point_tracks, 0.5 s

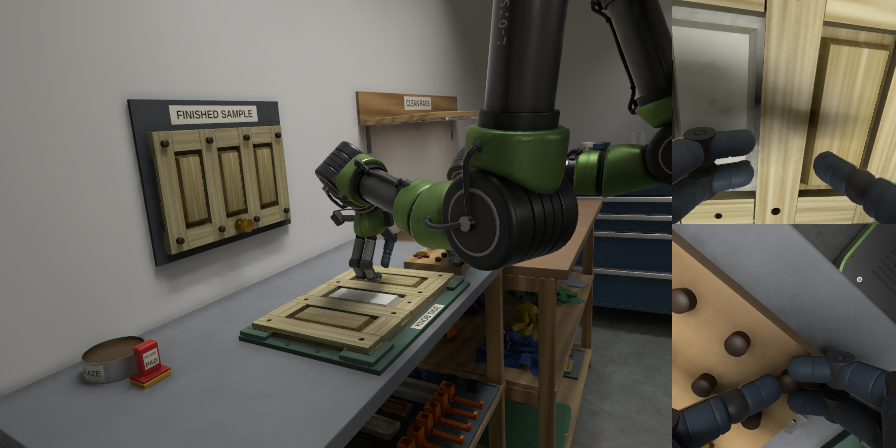R 271 87 1035, 7 96 26, 20 24 -95, 3, tips 0 -10 129, 12 11 131, -12 9 130. L 85 96 883, 15 94 31, 53 -34 77, 36, tips 0 27 129, 12 -26 130, -12 -26 131. Base. Camera 320, -9 -98 -19
0: (453.1, 210.3, 1.004)
1: (451.3, 259.6, 1.046)
2: (455.8, 262.8, 1.024)
3: (0.000, -0.010, 0.129)
4: (0.012, 0.011, 0.131)
5: (-0.012, 0.009, 0.130)
10: (370.6, 214.2, 0.846)
11: (384.8, 266.5, 0.905)
12: (371.6, 278.6, 0.862)
13: (0.000, 0.027, 0.129)
14: (0.012, -0.026, 0.130)
15: (-0.012, -0.026, 0.131)
base: (0.000, 0.000, 0.000)

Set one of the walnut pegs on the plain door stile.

0: (453.1, 205.5, 1.002)
1: (451.5, 255.4, 1.042)
2: (455.4, 258.1, 1.023)
3: (0.000, -0.008, 0.127)
4: (0.012, 0.008, 0.129)
5: (-0.012, 0.007, 0.129)
10: (370.7, 214.2, 0.846)
11: (384.9, 266.5, 0.905)
12: (371.6, 278.6, 0.861)
